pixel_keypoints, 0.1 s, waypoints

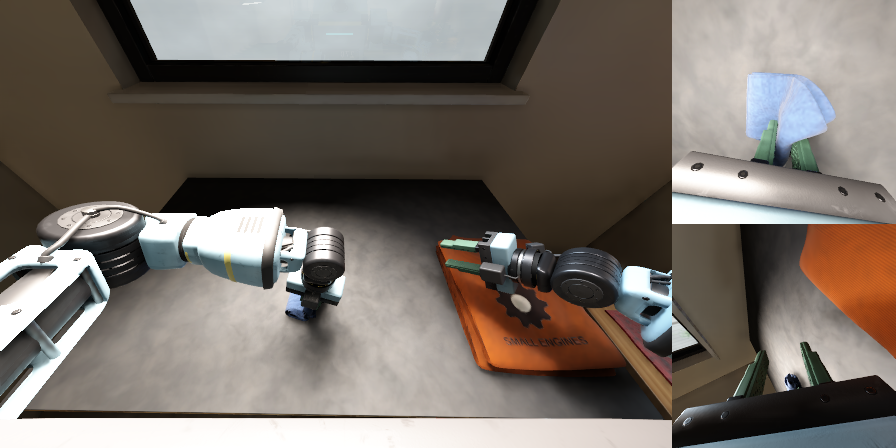R 261 69 514, -60 -6 80, 38 85 35, 45. L -61 187 532, -20 65 73, 96 28 1, 19. Base. Head 0 46. Camera 1343, 0 -70 -72

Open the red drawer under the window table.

R676558498609526499615560498 L448528323453582353441577354 B500500500 E496500
